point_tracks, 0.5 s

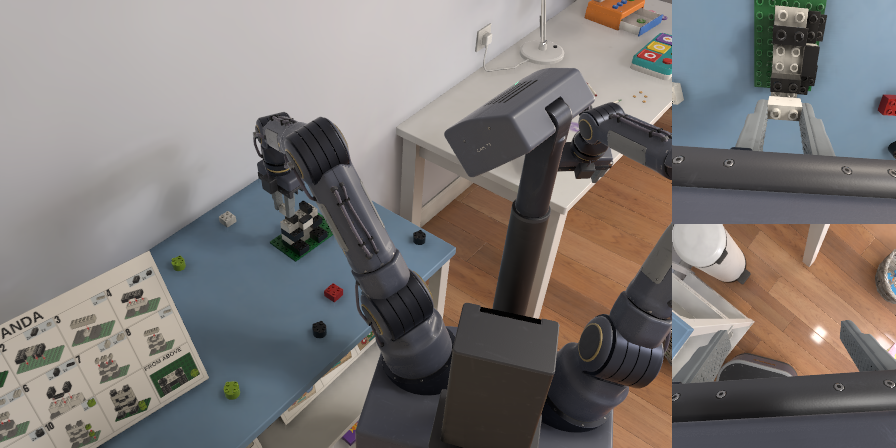R 521 -104 1517, 2 41 91, 100 -4 0, 110. L -122 -38 1601, 4 73 68, 71 46 -53, 30. Base. Camera 1193, -3 -73 -68
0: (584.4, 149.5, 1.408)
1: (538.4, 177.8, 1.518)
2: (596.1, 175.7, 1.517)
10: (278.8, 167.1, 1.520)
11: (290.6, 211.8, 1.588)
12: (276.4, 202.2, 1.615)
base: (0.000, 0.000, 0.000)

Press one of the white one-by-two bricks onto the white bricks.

0: (584.5, 149.5, 1.408)
1: (538.4, 177.8, 1.517)
2: (596.1, 175.7, 1.517)
10: (278.3, 171.5, 1.527)
11: (285.9, 212.9, 1.603)
12: (280.2, 209.0, 1.614)
